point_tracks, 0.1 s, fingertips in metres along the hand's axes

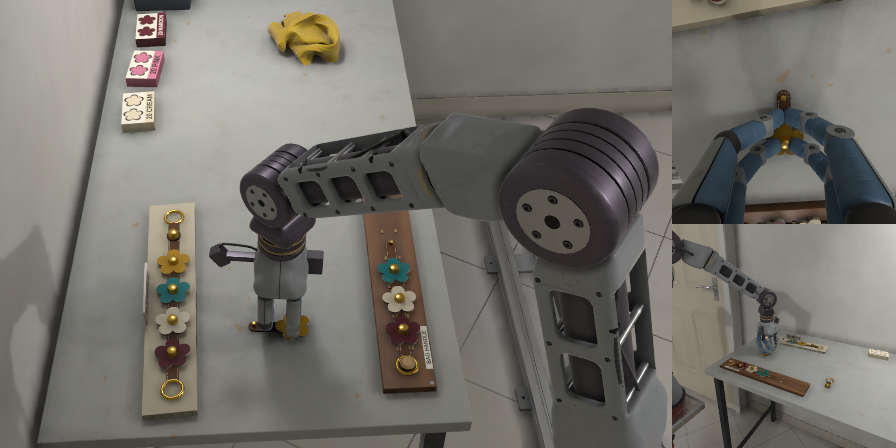R -76 129 1197, -6 69 72, 1 -72 69, 0, tips 18 -6 146, 18 7 146, -18 12 147, -18 -11 147. Base. Camera 978, 1 -69 -72
0: (280.5, 259.2, 1.111)
1: (278.8, 323.3, 1.190)
2: (279.6, 311.6, 1.204)
3 thumb: (0.018, -0.006, 0.146)
4 index: (0.018, 0.007, 0.146)
5 middle: (-0.018, 0.012, 0.147)
6 ring: (-0.018, -0.011, 0.147)
base: (0.000, 0.000, 0.000)

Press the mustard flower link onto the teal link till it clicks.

0: (280.6, 259.2, 1.111)
1: (278.8, 323.3, 1.190)
2: (279.6, 311.7, 1.204)
3 thumb: (0.018, -0.004, 0.145)
4 index: (0.018, 0.003, 0.145)
5 middle: (-0.018, 0.006, 0.145)
6 ring: (-0.018, -0.005, 0.145)
